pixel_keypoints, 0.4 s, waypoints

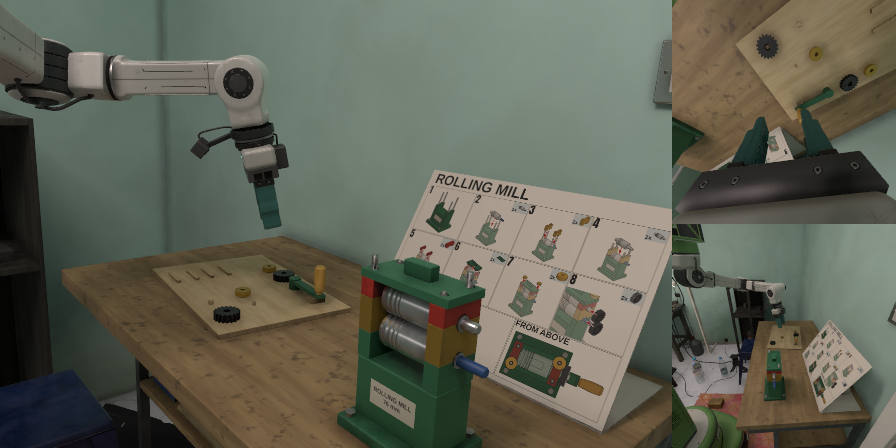R -111 -14 939, 15 93 33, -23 -29 93, 47. Base. Camera 393, 4 -97 -23

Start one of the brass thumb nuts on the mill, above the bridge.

R413412571428517569408505553 B500500500
